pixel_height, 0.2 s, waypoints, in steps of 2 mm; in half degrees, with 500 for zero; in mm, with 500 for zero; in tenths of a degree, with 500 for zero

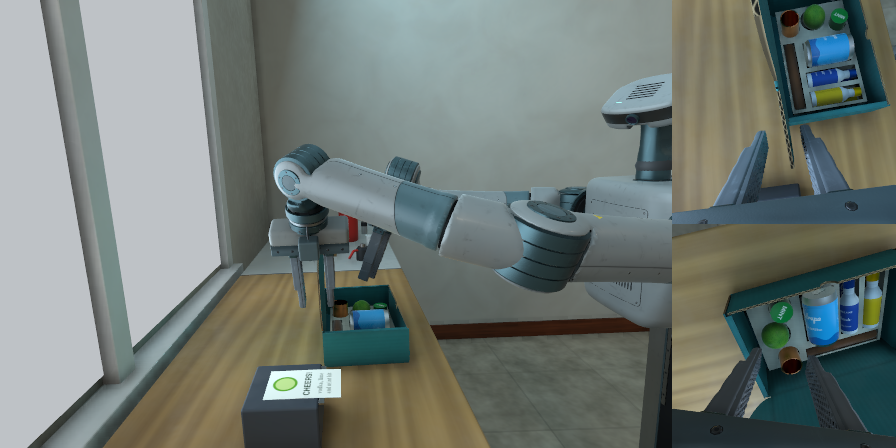R 63 306 951, -36 93 -8, -34 -21 -92, 55. L -50 272 712, 1 93 38, 100 0 -2, 40. Base. Camera 1248, -1 18 98, 100 5 0

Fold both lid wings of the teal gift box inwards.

R350247489466566467482 L316298488 B501500500
